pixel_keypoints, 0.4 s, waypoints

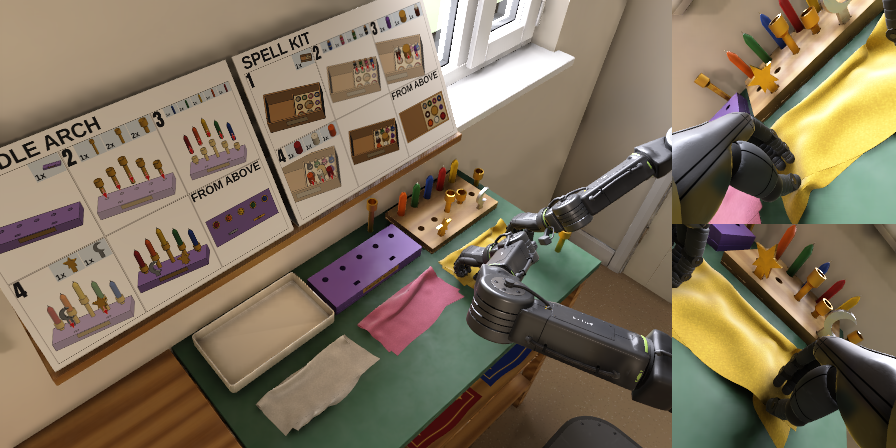R 472 51 1444, 0 70 72, -65 -54 53, 13, tips 13 27 105, 18 52 105, 3 52 105, -11 53 102, -24 54 92. L 340 123 1377, 0 70 72, 65 55 -53, 12, tips 12 -27 105, 17 -52 105, 3 -52 105, -11 -52 102, -23 -55 92. Base. Camera 1091, 0 -70 -72

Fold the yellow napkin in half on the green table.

R692483498687538497674525500t500500500i500500500m500500500r500500500l500500500 L646529497643583496631569499t500500500i500500501m500500500r500500500l500500500 B500500500
